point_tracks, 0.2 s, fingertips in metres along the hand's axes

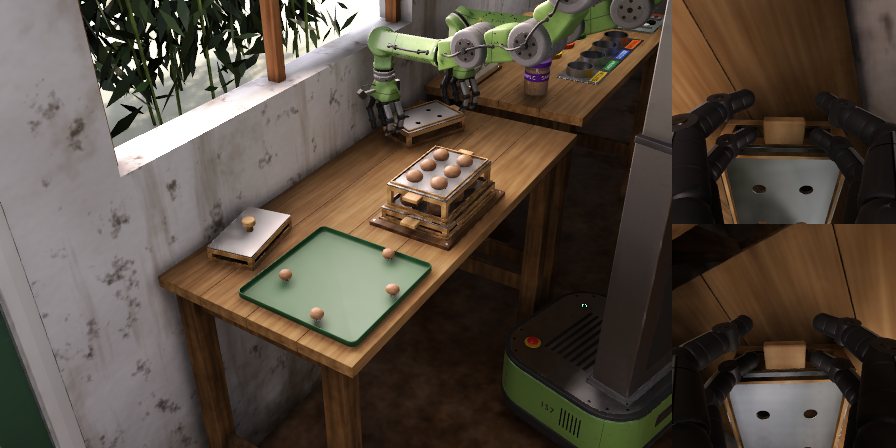R 380 -371 2229, 6 84 53, 51 43 -74, 49, tips 18 -33 146, 18 32 146, -18 32 147, -18 -32 146. L 145 -284 2115, 6 84 54, -51 -44 74, 49, tips 18 33 146, 18 -32 146, -18 -33 146, -18 33 146. Base. Camera 960, -5 -84 -54
0: (459.4, 65.2, 2.165)
1: (451.2, 99.2, 2.255)
2: (465.6, 106.1, 2.204)
3 thumb: (0.018, -0.033, 0.146)
4 index: (0.018, 0.032, 0.146)
5 middle: (-0.018, 0.032, 0.147)
6 ring: (-0.018, -0.032, 0.146)
10: (383.6, 87.1, 2.051)
11: (377.9, 121.9, 2.141)
12: (391.2, 129.9, 2.089)
13 thumb: (0.018, 0.033, 0.146)
14 index: (0.018, -0.032, 0.146)
15 middle: (-0.018, -0.033, 0.146)
16 ring: (-0.018, 0.033, 0.146)
base: (0.000, 0.000, 0.000)

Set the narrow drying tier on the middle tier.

0: (459.2, 71.8, 2.175)
1: (451.0, 105.4, 2.265)
2: (465.0, 112.3, 2.215)
3 thumb: (0.018, -0.031, 0.146)
4 index: (0.018, 0.031, 0.146)
5 middle: (-0.018, 0.031, 0.146)
6 ring: (-0.018, -0.031, 0.146)
10: (383.7, 94.1, 2.063)
11: (378.1, 128.4, 2.153)
12: (391.1, 136.4, 2.102)
13 thumb: (0.018, 0.032, 0.146)
14 index: (0.018, -0.031, 0.146)
15 middle: (-0.018, -0.032, 0.146)
16 ring: (-0.018, 0.032, 0.146)
